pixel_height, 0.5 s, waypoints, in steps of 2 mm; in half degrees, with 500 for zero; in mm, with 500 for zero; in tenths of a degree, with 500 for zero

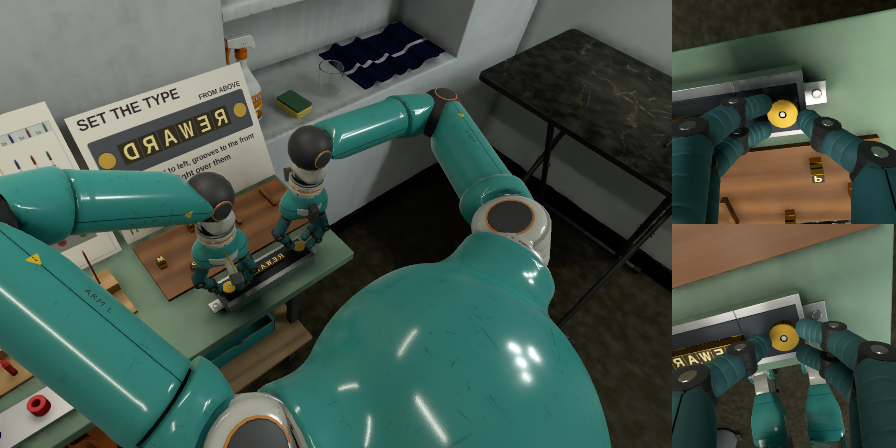R 0 725 563, -3 100 -3, 88 4 47, 18, tips 0 -18 145, 12 17 147, -12 17 146. L -124 728 458, 3 100 3, -89 4 -46, 19, tips 0 19 146, 12 -17 147, -12 -17 147. Base. Camera 1540, 8 76 64, 99 -10 0

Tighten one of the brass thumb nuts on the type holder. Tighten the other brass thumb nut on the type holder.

R298240407500504500490t500504500i500495500m500495500 L227283406500503500489t500496500i500504500m500505500 B500500500
